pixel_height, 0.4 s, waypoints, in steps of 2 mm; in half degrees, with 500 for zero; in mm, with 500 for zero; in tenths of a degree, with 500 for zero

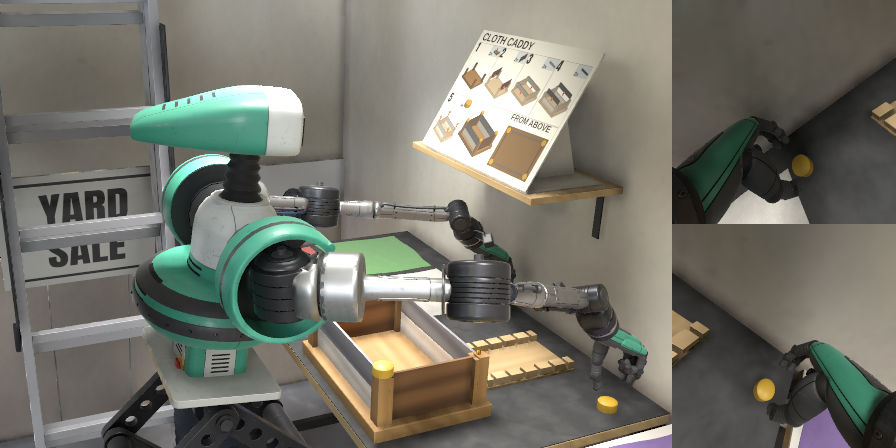R 549 795 1355, 1 100 -1, 92 0 39, 56, tips 15 11 124, 24 82 125, 7 83 125, -10 41 66, -22 40 59. L 395 795 1781, -1 100 2, -92 0 -38, 56, tips 15 -11 124, 24 -83 125, 6 -82 125, -10 -40 66, -21 -39 59. Base. Camera 1660, 1 34 94, 100 -2 0

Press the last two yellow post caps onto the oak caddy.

R611386425500500500501t500500500i500500500m500500500r500500500l500500500 L491293425t500501500i500500500m500499500r500500500l500500500 B500500500
